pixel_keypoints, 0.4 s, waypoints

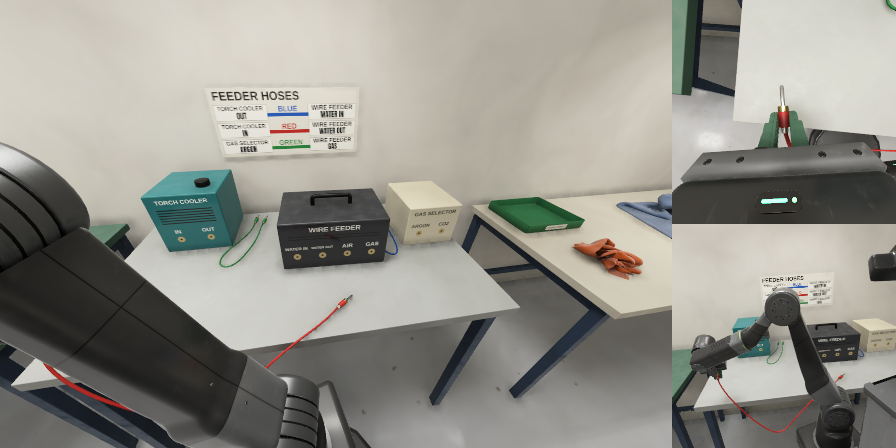R -617 220 479, -13 55 83, 95 -18 27, 15. Base. Camera 600, 0 -83 -55

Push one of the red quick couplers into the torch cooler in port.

R150634500207653504219650496 B500500500
